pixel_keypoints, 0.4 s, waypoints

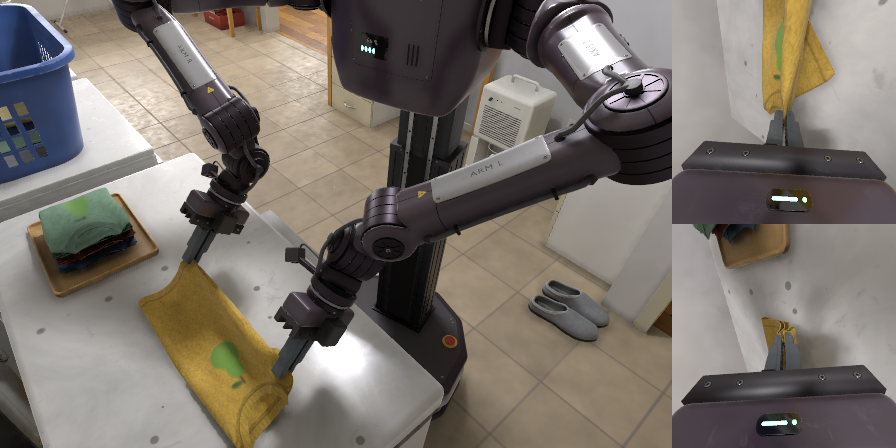R -267 60 844, -52 84 18, 58 19 79, 4. L -78 213 670, -51 84 18, 58 18 79, 4. Base. Camera 665, 0 -75 -66

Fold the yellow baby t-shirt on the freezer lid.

R396473527361550524368553518 L498620536459714526451715531 B500500500
